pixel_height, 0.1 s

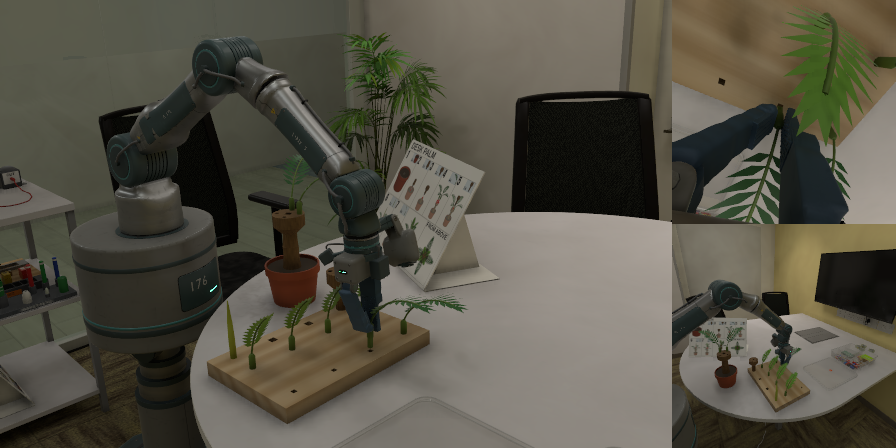R 31 573 1151, 5 100 -3, 62 -1 78, 11. Base. Camera 652, -2 31 95, 100 5 0

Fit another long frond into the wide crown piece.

R369304121500503500489 B500500500
